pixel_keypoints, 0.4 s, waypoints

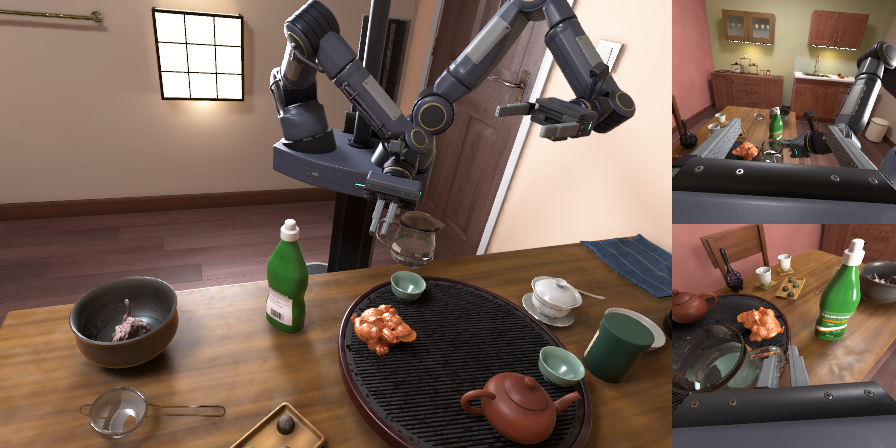R 86 12 817, -33 84 -43, -94 -26 22, 11. L 356 -196 782, -94 16 -32, -35 -51 78, 110. Camera 585, 10 -85 -51

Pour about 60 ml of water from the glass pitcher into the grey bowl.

R599464469595544467585541462 L733338500663330500711362500
